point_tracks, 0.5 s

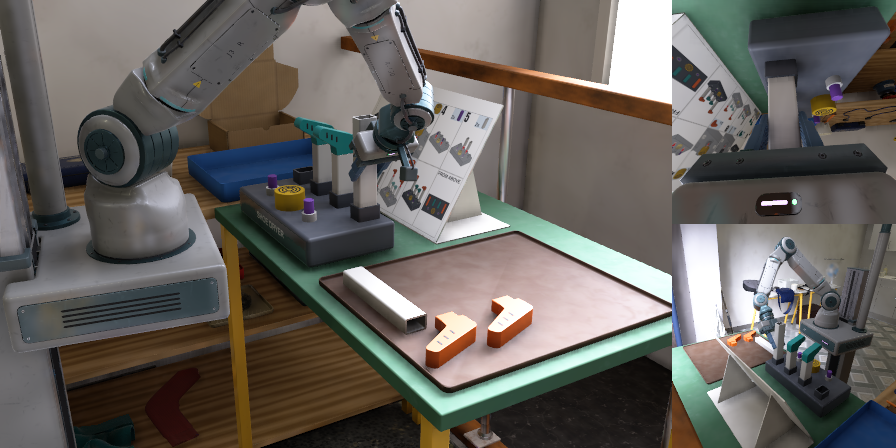R 57 -99 1357, -31 43 85, -89 19 -42, 39. Base. Camera 560, -2 -93 -36
0: (388.0, 137.4, 1.255)
1: (378.1, 168.7, 1.369)
2: (351.0, 173.6, 1.344)
base: (0.000, 0.000, 0.000)

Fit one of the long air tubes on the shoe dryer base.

0: (388.1, 137.6, 1.255)
1: (381.5, 168.2, 1.372)
2: (347.6, 174.3, 1.341)
